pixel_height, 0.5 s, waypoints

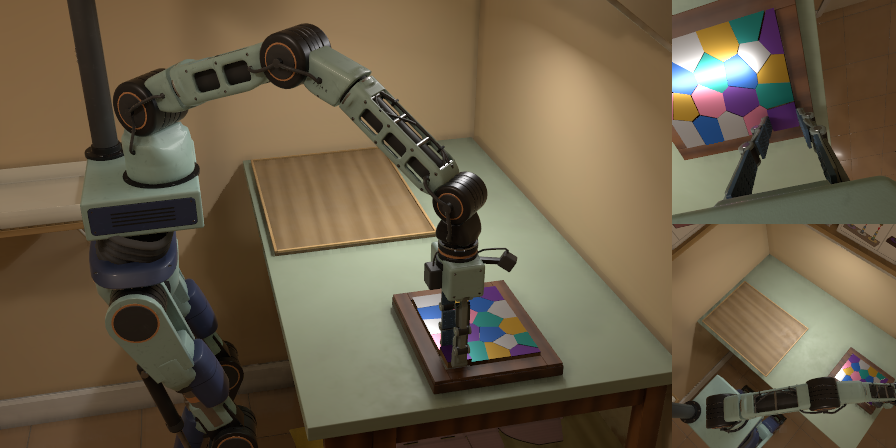R 175 849 1160, 0 100 1, 22 1 -98, 45. Base. Camera 907, -1 47 89, 100 3 0

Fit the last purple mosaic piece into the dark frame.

R453345057500500500510 B500500500
